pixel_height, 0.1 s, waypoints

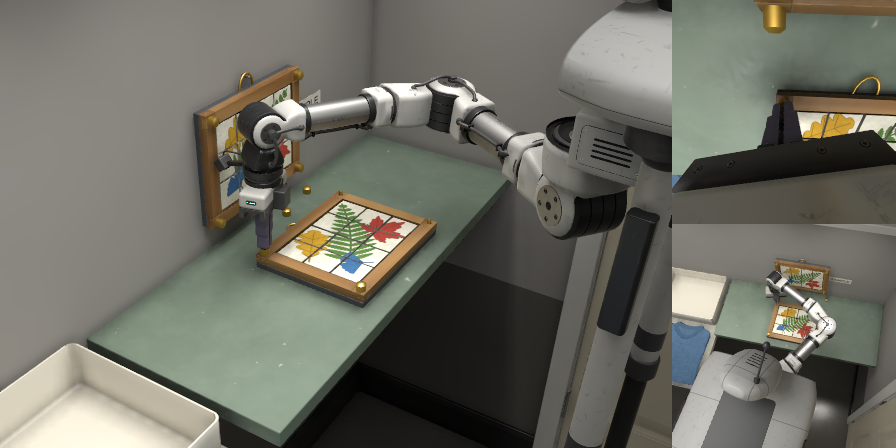R -115 767 1182, -1 100 -1, 29 1 96, 3. Base. Camera 827, 1 53 85, 100 -2 0

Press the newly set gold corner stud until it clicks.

R264242053500501499503 B500500500
